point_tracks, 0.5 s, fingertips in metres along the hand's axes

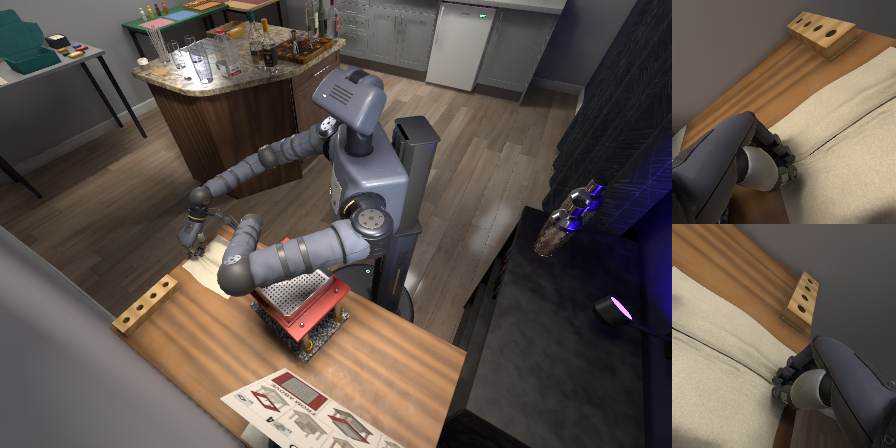R -514 109 1160, 4 68 73, -55 63 -55, 0, tips 15 39 126, 22 51 126, 4 49 126, -13 47 122, -28 49 109. L -349 187 1087, -2 64 77, 55 -63 55, 1, tips 15 -34 125, 20 -50 125, 4 -49 125, -13 -47 122, -28 -90 109. Base. Camera 950, -2 -66 -75
0: (187.2, 230.7, 1.072)
1: (201.7, 249.8, 1.165)
2: (197.5, 253.4, 1.154)
3 thumb: (0.015, 0.039, 0.126)
4 index: (0.022, 0.051, 0.126)
5 middle: (0.004, 0.049, 0.126)
6 ring: (-0.013, 0.047, 0.122)
7 little: (-0.028, 0.049, 0.109)
10: (228.9, 256.7, 0.995)
11: (239.1, 273.5, 1.093)
12: (234.9, 277.7, 1.081)
13 thumb: (0.015, -0.034, 0.125)
14 index: (0.020, -0.050, 0.125)
15 middle: (0.004, -0.049, 0.125)
16 ring: (-0.013, -0.047, 0.122)
17 little: (-0.028, -0.090, 0.109)
base: (0.000, 0.000, 0.000)

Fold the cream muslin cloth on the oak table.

0: (186.2, 229.5, 1.067)
1: (201.1, 248.8, 1.160)
2: (196.9, 252.4, 1.149)
3 thumb: (0.016, 0.055, 0.120)
4 index: (0.021, 0.044, 0.123)
5 middle: (0.004, 0.045, 0.124)
6 ring: (-0.013, 0.048, 0.122)
10: (227.9, 255.6, 0.989)
11: (238.4, 272.7, 1.085)
12: (234.3, 276.8, 1.074)
13 thumb: (0.016, -0.050, 0.120)
14 index: (0.020, -0.042, 0.122)
15 middle: (0.004, -0.047, 0.123)
